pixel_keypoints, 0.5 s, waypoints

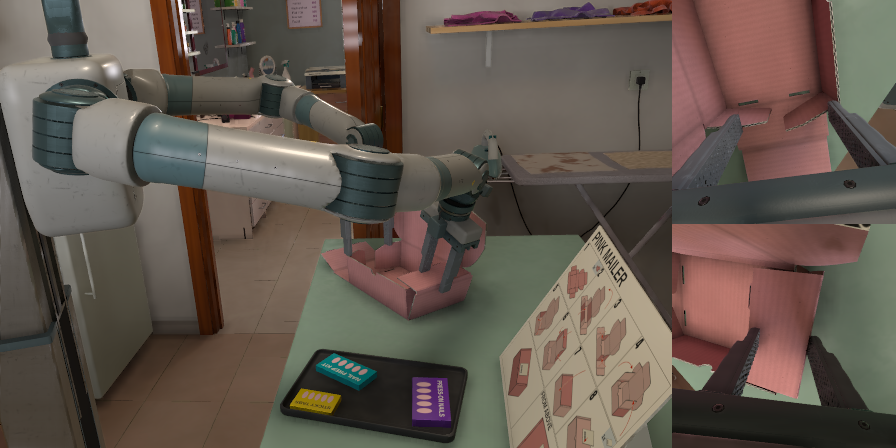R 210 111 1240, -12 80 59, 50 56 -66, 58. L 79 51 1430, 6 94 33, -88 20 -43, 103. Base. Camera 610, -6 -94 -33

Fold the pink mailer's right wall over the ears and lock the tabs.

R592506544581575522603592517 L529468504508546503553527505 B500500500
